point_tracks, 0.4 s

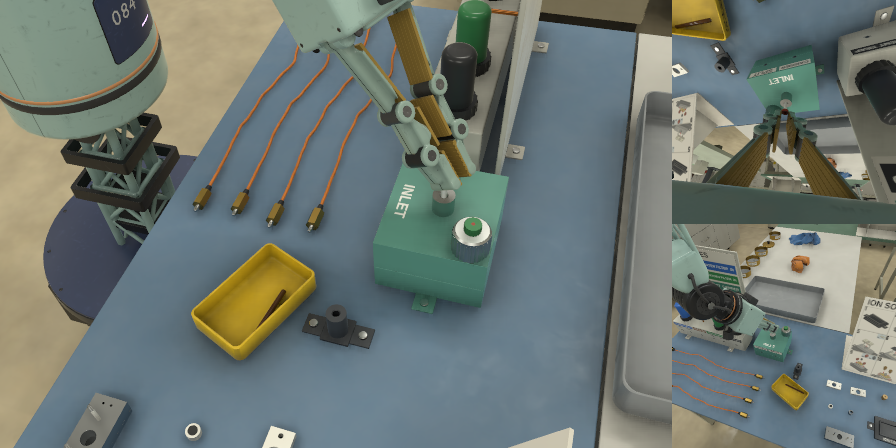R 110 -61 697, 49 81 33, 67 -59 44, 12. Camera 646, -7 -64 -76
0: (388.7, 56.4, 0.658)
1: (435.0, 170.9, 0.690)
2: (454.2, 153.3, 0.704)

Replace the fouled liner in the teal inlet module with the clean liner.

0: (387.3, 59.2, 0.660)
1: (435.3, 172.0, 0.692)
2: (452.7, 155.7, 0.705)
